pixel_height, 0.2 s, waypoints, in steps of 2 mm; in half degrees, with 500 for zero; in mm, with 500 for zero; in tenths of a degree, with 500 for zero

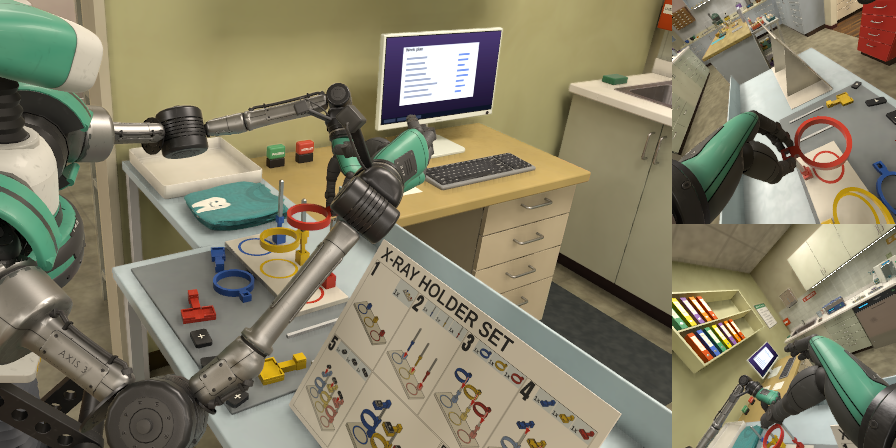R 84 323 923, -32 16 93, 89 -28 36, 96, tips 15 -12 123, 21 106 124, 4 106 125, -13 107 122, -28 104 102. L 43 585 1235, -21 97 -14, -55 0 83, 14, tips 16 -32 124, 25 -60 126, 7 -61 125, -10 -43 56, -22 -42 51. Base. Camera 1614, 3 45 89, 100 -8 0

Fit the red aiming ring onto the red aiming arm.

R376136646 L334207512498496501486t503485495i498509497m500506498r500500500l501501500 B500500500
